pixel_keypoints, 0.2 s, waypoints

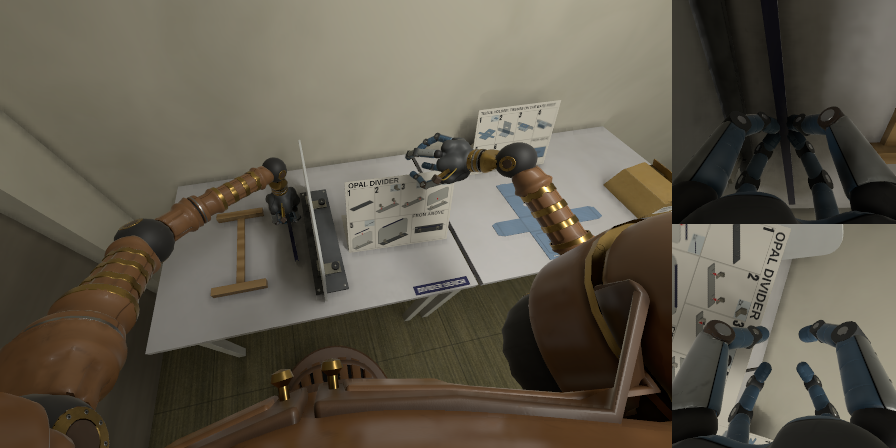R 272 -207 818, -54 -20 82, 27 -96 -6, 65, tips 0 -42 179, 42 0 178, 0 42 179, -42 0 179. L -205 -25 1065, 0 55 84, -57 69 -45, 14, tips 0 18 175, 15 -5 174, 3 -16 174, -14 6 174. Base. Head -11 56. Camera 922, 0 -55 -84

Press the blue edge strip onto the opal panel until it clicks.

R614405500577426500585384500t500500500i500500500m500500500r500500500 L445453460449484467452479461t501481487i473520479m492527481r524479482 B500500500
